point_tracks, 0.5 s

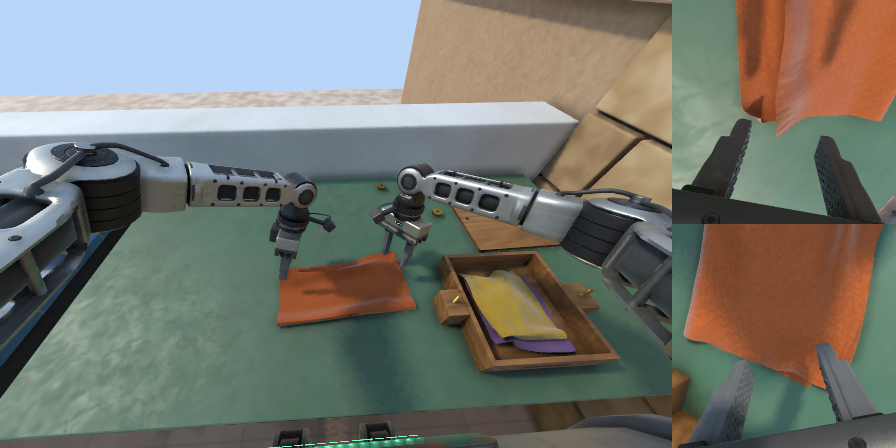R 153 83 583, -8 86 51, -62 -45 65, 50. L -127 106 562, -24 84 49, 0 50 -87, 50. Base. Head -4 48. Camera 548, 0 -67 -74
0: (404.8, 214.3, 0.521)
1: (404.7, 262.2, 0.560)
2: (383.6, 247.8, 0.605)
10: (291.4, 225.3, 0.504)
11: (281.7, 275.1, 0.532)
12: (287.1, 256.4, 0.593)
base: (0.000, 0.000, 0.000)
head: (-0.062, 0.839)

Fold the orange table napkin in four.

0: (395.0, 231.9, 0.478)
1: (382.1, 280.6, 0.523)
2: (377.6, 258.6, 0.578)
10: (309.6, 220.3, 0.501)
11: (296.7, 268.2, 0.537)
12: (311.5, 252.5, 0.593)
head: (-0.060, 0.839)
